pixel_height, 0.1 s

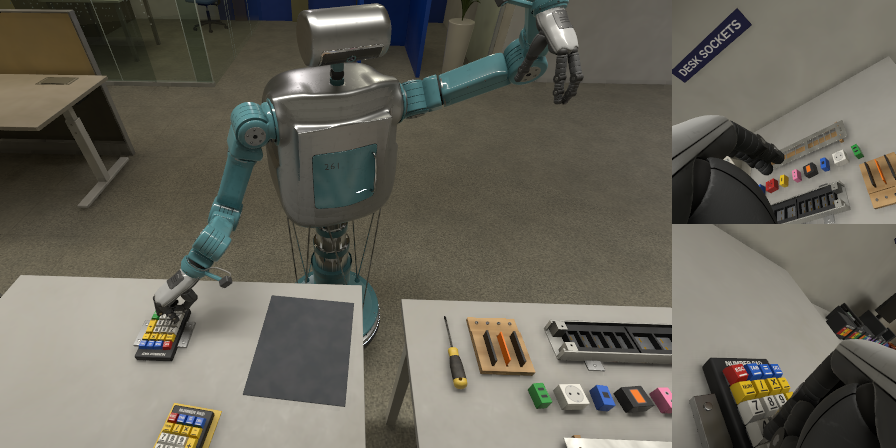R -395 773 492, -15 98 -10, -82 -18 -54, 0, tips 21 44 80, 17 48 125, 6 44 75. L 423 290 736, 0 100 0, -35 0 94, 96, tips 15 12 123, 21 -106 124, 4 -106 125. Base. Camera 819, 0 68 73, 100 0 0

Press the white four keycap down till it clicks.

R170317056501500500500t500500500i500499500m500500500 L538085530500500500500 B500500500
